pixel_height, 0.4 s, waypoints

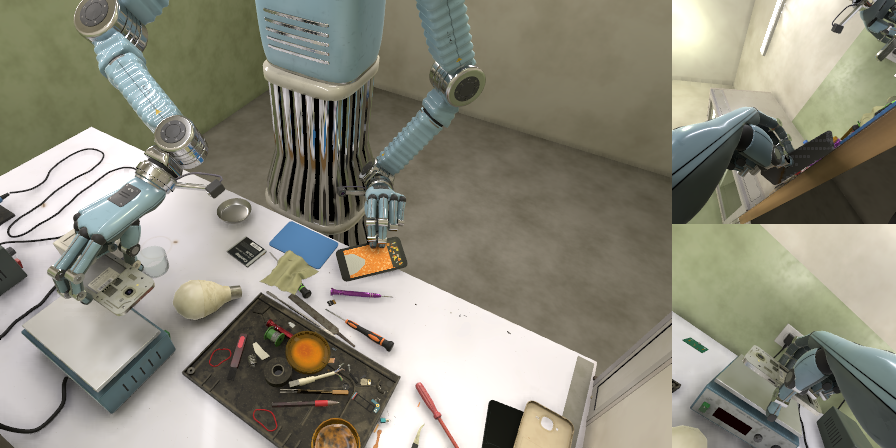R -342 534 385, -15 95 -27, -52 -30 -80, 74, tips 16 40 128, 25 131 128, 7 131 128, -10 64 58, -22 63 51. L 98 645 567, -1 57 -82, 1 82 57, 0, tips 16 -80 125, 25 -96 127, 7 -96 126, -10 -64 58, -22 -62 51. Camera 679, 1 72 69, 100 -2 0

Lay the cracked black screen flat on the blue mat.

R108277145500500500486t500506501i499493500m500494500r500500500l501499500 L376234059501500500500t500498499i499502500m500500500r500500501l501500500
